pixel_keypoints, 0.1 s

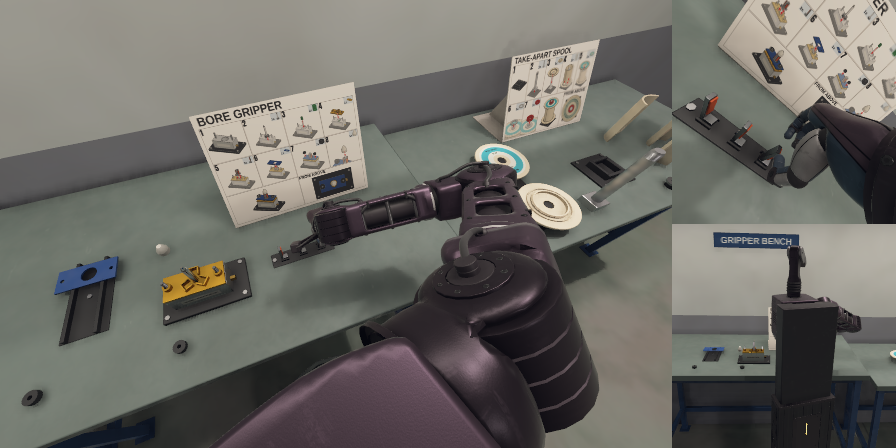R -47 29 657, 0 56 83, -34 -78 53, 15, tips 14 20 90, 14 58 91, 5 36 63, -9 34 55, -18 33 50. Base. Camera 618, 0 -56 -83

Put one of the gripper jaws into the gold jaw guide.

R478478518483526519480513512t500500500i500500500m500500499r500500501l500500500 B500500500
